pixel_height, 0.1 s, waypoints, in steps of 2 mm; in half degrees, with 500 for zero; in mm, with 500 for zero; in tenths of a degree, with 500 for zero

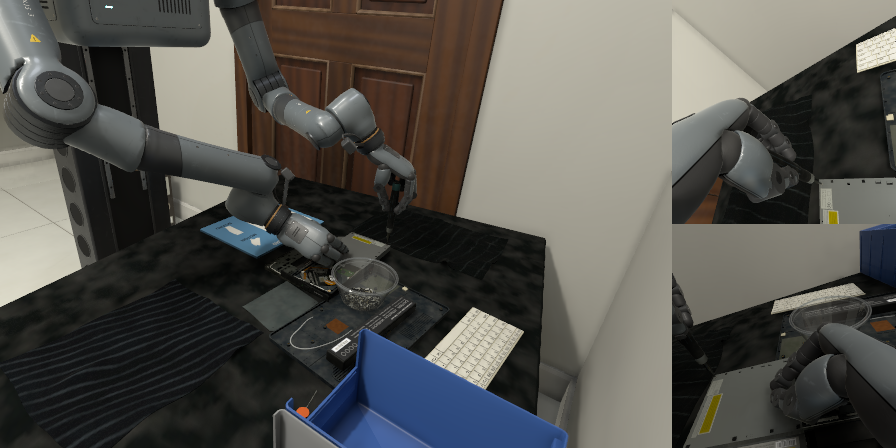R 40 427 750, 64 63 45, 58 -1 -82, 0, tips 17 38 122, 24 50 125, 6 44 71, -13 40 63. L 148 340 807, 3 100 6, -100 3 8, 8, tips 16 -34 123, 24 -57 124, 6 -59 124, -14 -43 56. Base. Camera 960, 3 44 90, 100 -7 0

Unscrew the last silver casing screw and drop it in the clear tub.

R339251265500500499500t498501500i500502500m500500501r500500500 L392205310501444499492t506465483i499518491m500520488r500500500 B500500500
